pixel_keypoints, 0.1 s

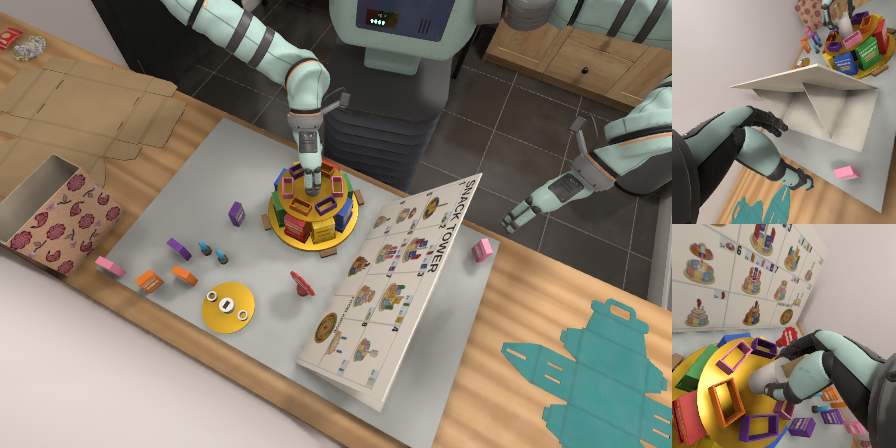R -48 -98 779, -5 43 90, 4 90 -43, 30, tips 12 18 104, 20 59 105, 5 60 105. L 340 -14 670, -5 43 90, 84 -46 27, 68, tips 13 2 105, 20 -78 106, 5 -79 105. Base. Camera 825, 4 -43 -90

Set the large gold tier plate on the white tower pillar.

R475375500476412502476446499t500500500i500502500m500501500 L716443538693483526665504537t500492500i500511500m500512500 B500500500
